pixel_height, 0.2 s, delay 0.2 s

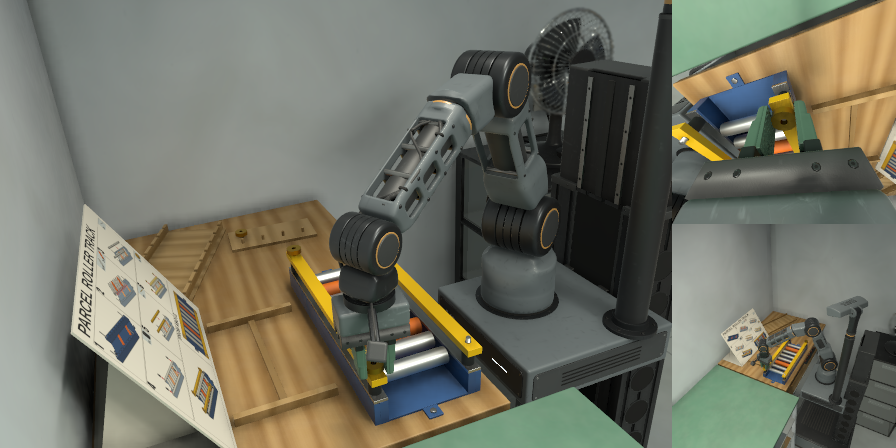R 13 518 654, 0 100 0, -98 0 -21, 27. Base. Camera 616, -3 42 91, 100 8 0

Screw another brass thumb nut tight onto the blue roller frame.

R372361098500502500510 B500500500
